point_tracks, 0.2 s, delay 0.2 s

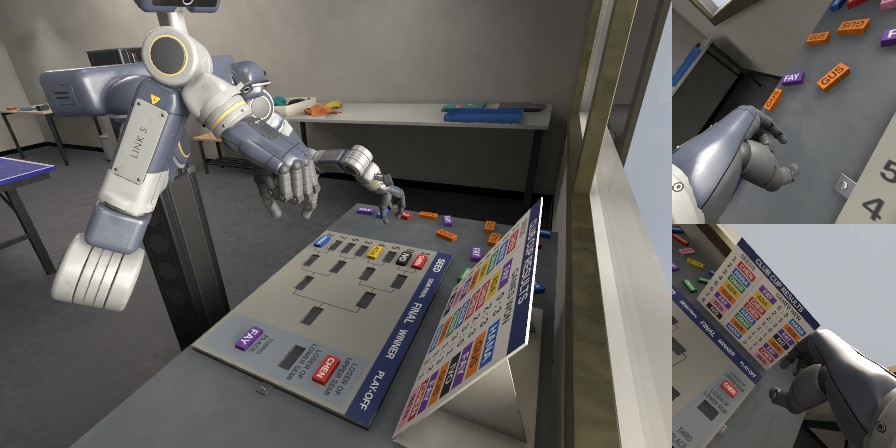R -66 -20 530, 7 89 45, 97 4 -25, 17, tips 15 24 124, 15 69 125, 7 43 74, -10 40 66, -22 39 60. L 178 -20 1153, 7 89 44, -85 29 -45, 20, tips 15 -23 124, 15 -71 125, 7 -43 74, -10 -40 66, -21 -39 59. Base. Camera 546, -7 -89 -44
0: (277.6, 125.8, 0.477)
1: (277.7, 208.8, 0.535)
2: (301.7, 209.7, 0.525)
3: (0.015, 0.024, 0.124)
4: (0.015, 0.069, 0.125)
5: (0.007, 0.043, 0.074)
6: (-0.010, 0.040, 0.066)
7: (-0.022, 0.039, 0.060)
10: (391.2, 180.9, 1.100)
11: (386.3, 218.5, 1.144)
12: (396.1, 215.0, 1.162)
13: (0.015, -0.023, 0.124)
14: (0.015, -0.071, 0.125)
15: (0.007, -0.043, 0.074)
16: (-0.010, -0.040, 0.066)
17: (-0.021, -0.039, 0.059)
base: (0.000, 0.000, 0.000)

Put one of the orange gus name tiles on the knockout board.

0: (277.9, 125.8, 0.477)
1: (277.9, 208.7, 0.535)
2: (301.8, 209.6, 0.525)
3: (0.015, 0.025, 0.124)
4: (0.016, 0.068, 0.125)
5: (0.007, 0.044, 0.074)
7: (-0.021, 0.040, 0.059)
10: (417.3, 172.2, 1.160)
11: (413.8, 208.8, 1.199)
12: (419.3, 204.6, 1.226)
13: (0.016, -0.023, 0.124)
15: (0.007, -0.043, 0.073)
17: (-0.021, -0.039, 0.058)
